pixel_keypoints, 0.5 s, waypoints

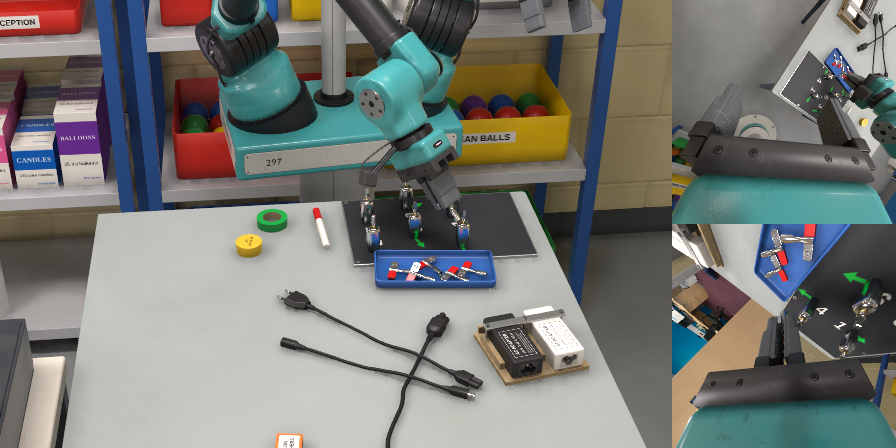R 173 -42 1763, 49 85 17, -52 13 84, 6. L 369 -334 1858, 15 99 -6, -83 10 -54, 94. Camera 1006, 0 -85 -53

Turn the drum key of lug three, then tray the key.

R577435495627524489619530486 L708116500
